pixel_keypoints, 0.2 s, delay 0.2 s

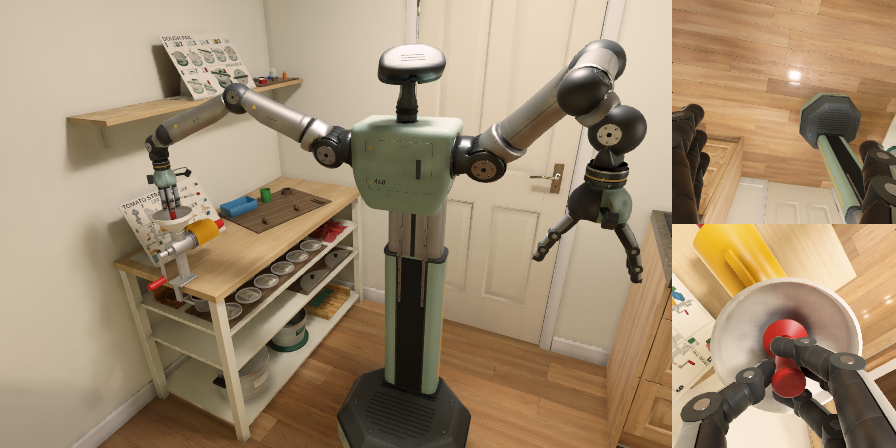R -618 -66 1566, 5 91 41, 49 33 -80, 16, tips 0 -15 145, 23 -1 143, 0 19 147, -23 -5 143. L 447 65 750, 5 90 42, -91 -14 40, 126, tips 0 76 145, 23 -74 147, 0 -74 147, -23 -74 147. Base. Camera 886, -5 -91 -42

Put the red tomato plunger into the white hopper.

R329431503335475499336478507t500510496i500500500m500484494r500501500 L761460500 B500500500
